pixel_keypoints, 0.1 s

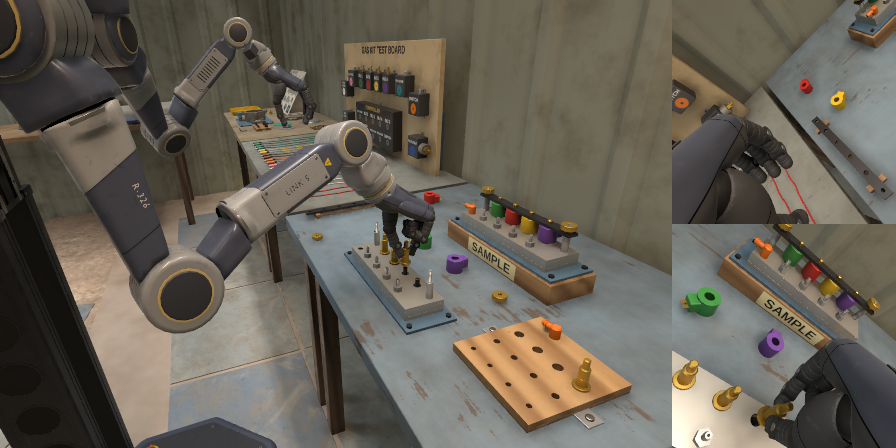R 126 47 723, 6 91 41, 96 -17 24, 1, tips 16 36 124, 16 58 125, 7 45 62, -10 42 56, -22 42 51. L -106 -268 1036, 5 91 41, -99 11 -12, 39, tips 15 -20 124, 21 -75 125, 4 -74 125, -12 -75 122, -27 -77 109. Base. Camera 425, -5 -91 -41

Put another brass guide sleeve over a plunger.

R570447503564542504573540502t502515495i503486495m500499501r500499501l500500500 L454270500t500500500i500500500m500500500l500500500 B500500500
